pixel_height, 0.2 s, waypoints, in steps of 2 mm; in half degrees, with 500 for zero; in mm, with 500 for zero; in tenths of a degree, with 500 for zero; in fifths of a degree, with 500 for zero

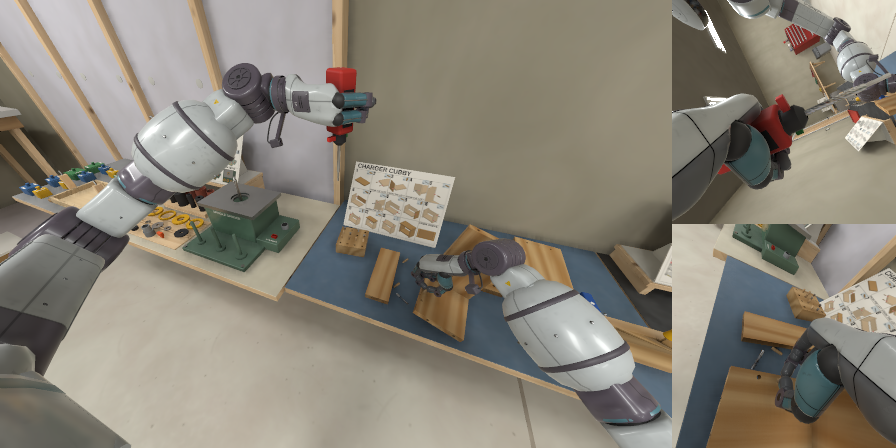R 292 610 439, 2 100 -1, -65 2 76, 0, tips 24 47 134, 28 66 135, 9 56 78. L 74 94 506, 92 4 39, -39 11 91, 0, tips 13 -55 141, 27 -38 131, 8 -43 97. Base. Head 22 38. Camera 1445, 0 62 79, 100 0 0

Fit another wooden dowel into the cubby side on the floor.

R426288418t504524484i505481486m500500500 L371106676500500501500t505479491i499504497m501504496 B500500500
